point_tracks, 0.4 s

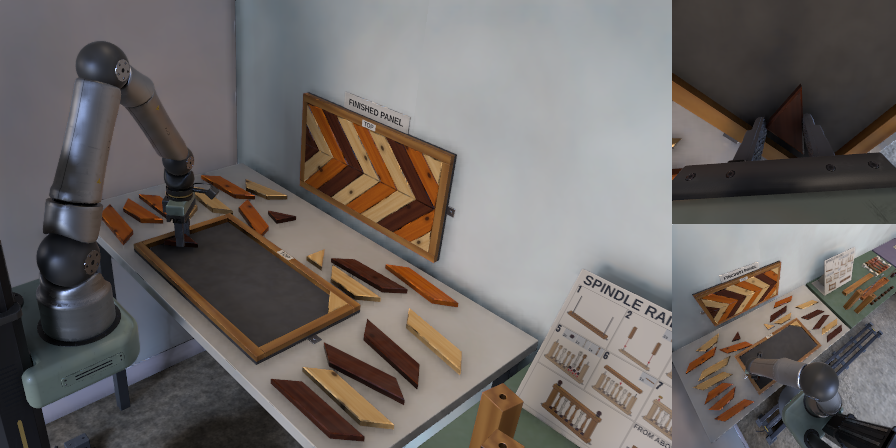R -407 35 1660, -6 87 49, -6 48 -87, 43. Base. Camera 888, 6 -87 -49
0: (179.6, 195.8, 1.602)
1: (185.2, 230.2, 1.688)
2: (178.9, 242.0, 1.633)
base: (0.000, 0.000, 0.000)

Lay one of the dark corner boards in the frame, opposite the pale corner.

0: (179.8, 198.1, 1.606)
1: (185.0, 233.2, 1.687)
2: (179.6, 243.2, 1.641)
